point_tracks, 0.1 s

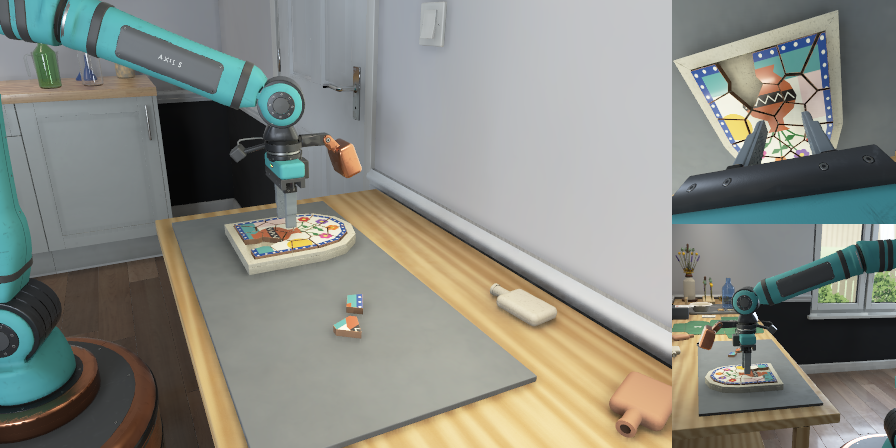R -98 -15 1001, 1 93 38, -38 -35 86, 49. Camera 1204, 0 -93 -38
0: (282.7, 156.3, 0.956)
1: (290.7, 221.4, 0.972)
2: (280.4, 209.8, 1.031)

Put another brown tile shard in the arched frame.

0: (292.5, 156.6, 0.912)
1: (301.8, 222.9, 0.936)
2: (288.0, 214.1, 0.978)
